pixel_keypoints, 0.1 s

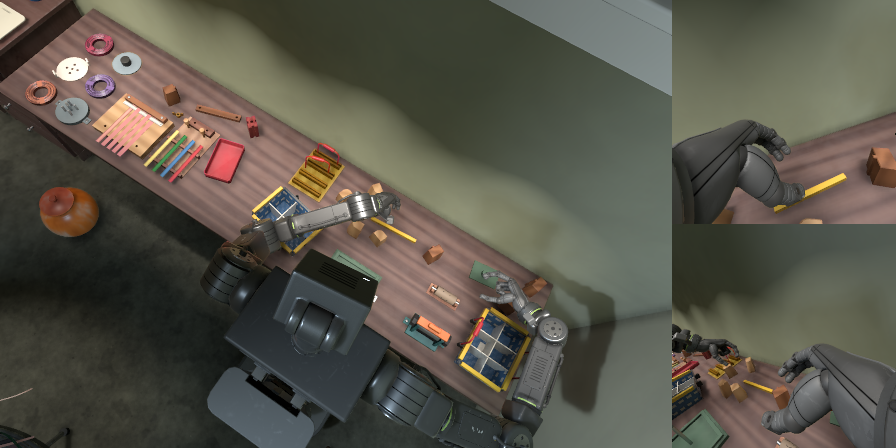R 420 175 1168, -83 -5 55, 30 -88 37, 46, tips 13 10 105, 20 69 106, 5 69 106, -8 34 55, -18 33 50. L 179 -33 1315, 33 51 80, -44 83 -35, 38, tips 13 -14 105, 20 -65 105, 5 -65 105, -8 -34 55, -18 -33 50. Base. Camera 1370, 10 -36 -93

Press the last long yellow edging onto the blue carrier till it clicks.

R694602500646611499650574501t500499500i500500500r500500499l500500499 L554454504557496506564474506t500500500i500500500m500500500r500500500l500500500 B500499500
